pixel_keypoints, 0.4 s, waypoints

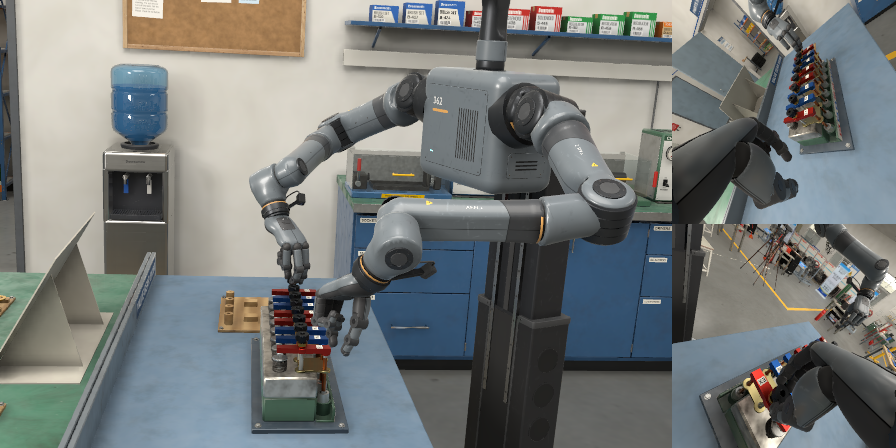R -98 116 1815, -5 97 23, 53 22 -82, 24, tips 17 27 124, 25 67 125, 6 67 125, -13 40 67. L 4 199 1345, -18 98 11, 66 21 -73, 13, tips 16 -26 123, 25 -67 125, 6 -43 74, -13 -40 67. Base. Camera 719, 5 -97 -23

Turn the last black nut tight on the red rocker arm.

R458499500454573496458578504t501508498i500494498m500495498r500500498 L514572500509680499494670501t500500500i500500500m500500500r500500500 B500500500
